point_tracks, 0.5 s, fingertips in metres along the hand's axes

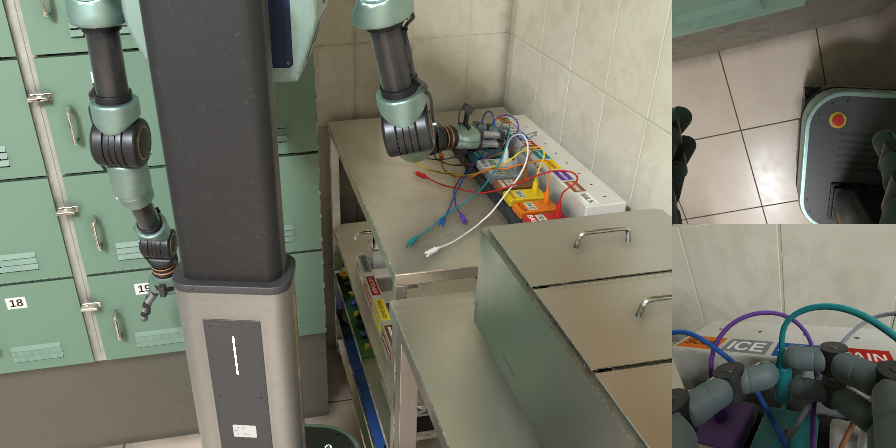R 414 -231 1730, 91 -15 39, 42 43 -80, 4, tips 0 -12 130, 12 8 130, -12 10 131. L -403 227 1729, 1 79 62, 100 5 -8, 126, tips 0 75 145, 12 -74 147, -12 -74 147. Base. Camera 1641, -3 -87 -49
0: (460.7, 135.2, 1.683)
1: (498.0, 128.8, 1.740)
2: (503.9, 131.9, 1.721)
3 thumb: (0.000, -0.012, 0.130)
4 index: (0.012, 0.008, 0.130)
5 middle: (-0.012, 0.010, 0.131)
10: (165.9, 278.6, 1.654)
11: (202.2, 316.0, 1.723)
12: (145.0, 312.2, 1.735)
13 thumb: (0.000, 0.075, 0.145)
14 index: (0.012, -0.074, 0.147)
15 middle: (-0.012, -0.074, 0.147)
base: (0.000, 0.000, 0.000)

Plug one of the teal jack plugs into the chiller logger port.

0: (460.1, 135.9, 1.685)
1: (497.9, 129.9, 1.740)
2: (502.9, 132.6, 1.724)
3 thumb: (0.000, -0.004, 0.125)
4 index: (0.012, 0.001, 0.126)
5 middle: (-0.012, 0.001, 0.127)
10: (165.9, 278.6, 1.655)
11: (202.2, 316.0, 1.723)
12: (145.0, 312.1, 1.735)
